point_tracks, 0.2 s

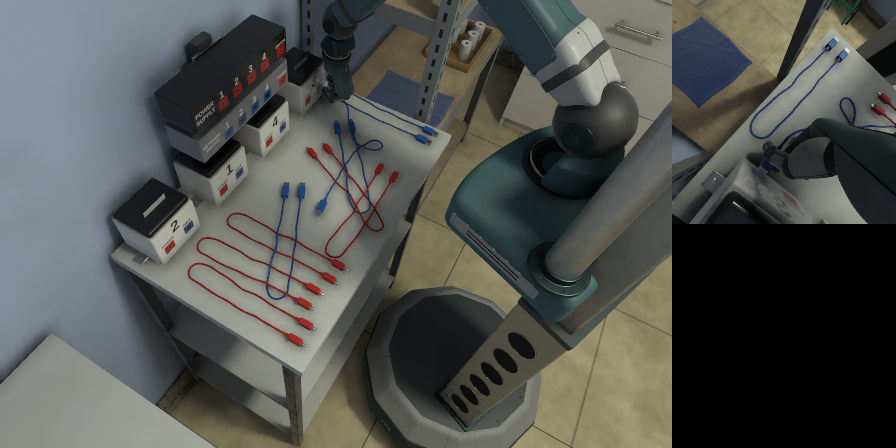R -32 -330 1199, -57 11 81, 61 72 33, 0, tips 48 58 112, 20 49 122, 5 40 64. Base. Camera 841, 5 -56 -82
0: (350.7, 75.4, 1.102)
1: (319.9, 89.6, 1.196)
2: (324.8, 96.0, 1.203)
3: (0.048, 0.058, 0.112)
4: (0.020, 0.049, 0.122)
5: (0.005, 0.040, 0.064)
base: (0.000, 0.000, 0.000)

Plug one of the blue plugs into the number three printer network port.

0: (347.0, 74.5, 1.106)
1: (316.6, 88.5, 1.200)
2: (321.5, 94.9, 1.207)
3: (0.037, 0.060, 0.113)
4: (0.020, 0.045, 0.120)
